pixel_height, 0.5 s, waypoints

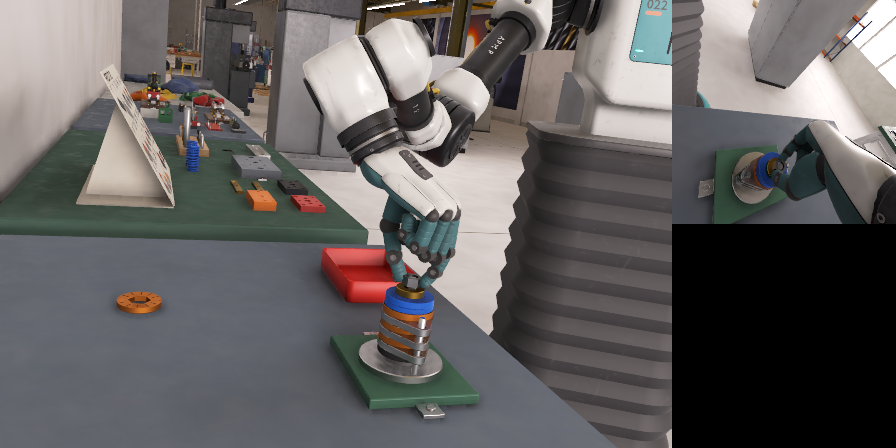R 110 214 654, -1 100 -1, 92 1 -38, 6, tips 16 32 124, 16 60 125, 7 45 63, -10 41 57, -22 41 51. Base. Camera 333, 3 25 97, 99 -11 0

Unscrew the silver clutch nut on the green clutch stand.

R412273118501503500506t500496500i500504500m500500500r500499500l501500500 B500500500
